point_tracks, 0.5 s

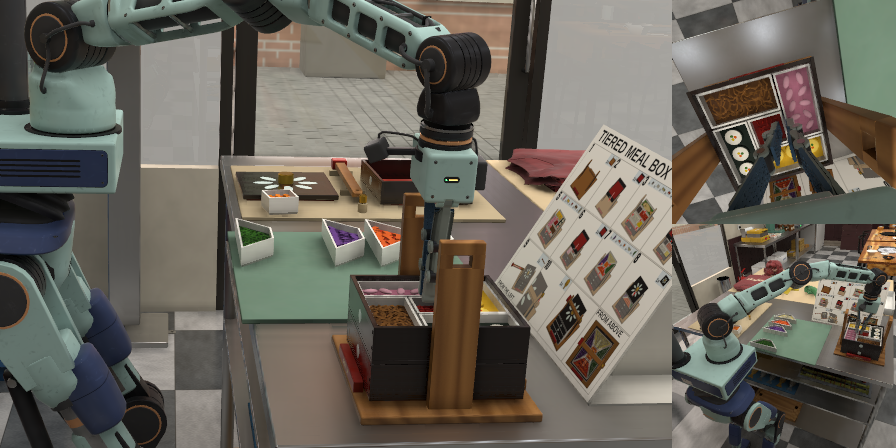R 119 74 1398, -6 94 35, -13 -35 93, 11. Base. Camera 578, 5 -96 -28
0: (439.5, 191.6, 1.357)
1: (433.2, 287.4, 1.384)
2: (428.1, 277.4, 1.413)
base: (0.000, 0.000, 0.000)

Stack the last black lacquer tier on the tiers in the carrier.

0: (396.7, 159.4, 1.368)
1: (391.7, 255.4, 1.394)
2: (387.2, 246.4, 1.423)
